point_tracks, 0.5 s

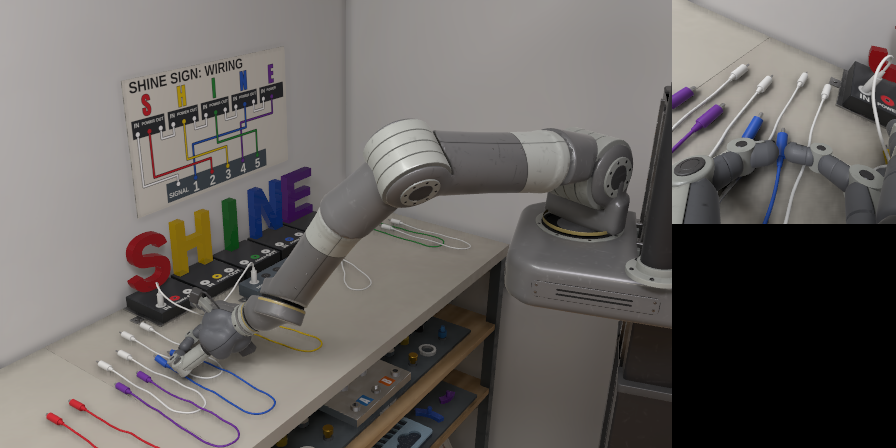R -304 248 1429, -76 40 51, 26 -54 80, 5, tips 0 -18 158, 30 115 165, 0 11 161, -30 117 164. Base. Camera 804, -1 -92 -40
0: (221.2, 330.1, 1.368)
1: (176.6, 354.4, 1.419)
2: (182.1, 345.8, 1.440)
3: (0.000, -0.018, 0.158)
4: (0.030, 0.115, 0.165)
5: (0.000, 0.011, 0.161)
6: (-0.030, 0.117, 0.164)
base: (0.000, 0.000, 0.000)

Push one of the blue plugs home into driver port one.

0: (221.5, 331.0, 1.370)
1: (177.6, 354.3, 1.424)
2: (182.0, 347.3, 1.440)
3: (0.000, -0.007, 0.152)
4: (0.030, 0.113, 0.166)
5: (0.000, -0.005, 0.151)
6: (-0.030, 0.118, 0.163)
